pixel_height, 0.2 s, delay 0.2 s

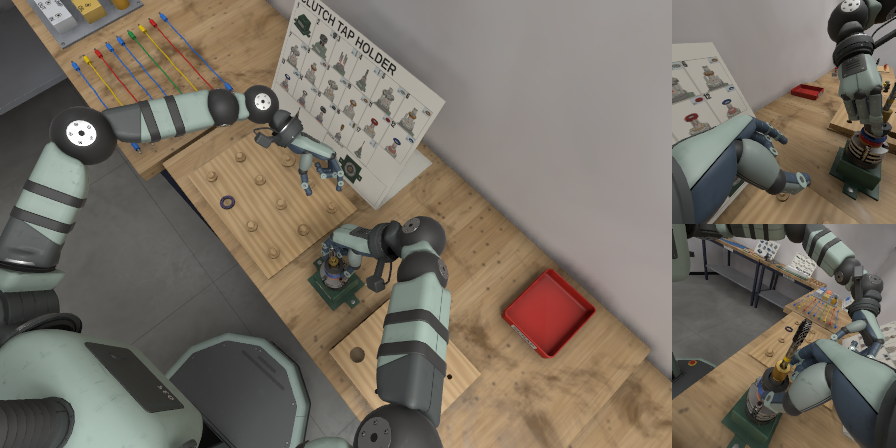R -21 710 208, -34 88 -32, -70 -1 72, 20, tips 13 16 104, 12 62 105, 5 36 62, -8 34 55. L -44 710 369, 10 70 -71, -99 0 -14, 31, tips 13 -9 104, 13 -70 105, 6 -36 62, -8 -34 56. Base. Camera 847, -3 93 38, 100 3 0

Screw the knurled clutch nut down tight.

R334263138500536500484t500504500i500494500m500500499r500500500 L323187137500500500499t500500500i500500500m500500500r500500500 B500500500
